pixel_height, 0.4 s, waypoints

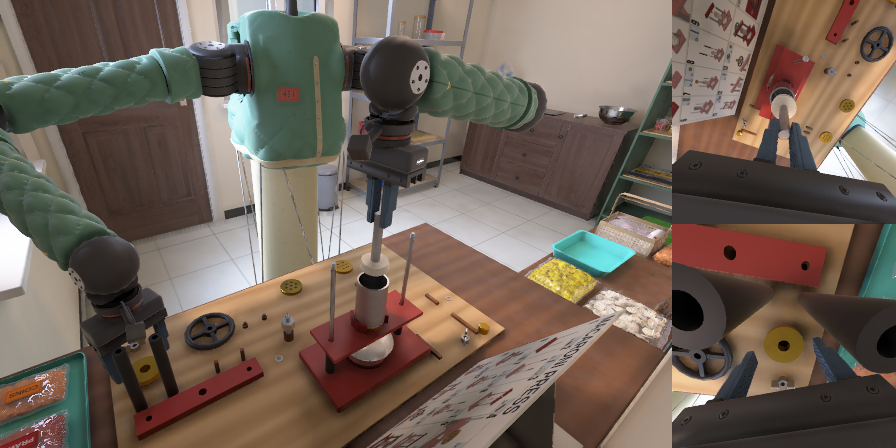R -337 518 414, 0 100 0, -56 0 -83, 75. L 76 248 474, 0 100 1, -70 -1 71, 15. Base. Camera 571, 1 49 87, 100 -3 0

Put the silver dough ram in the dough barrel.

R141357054 L378218324499500500485 B500500500
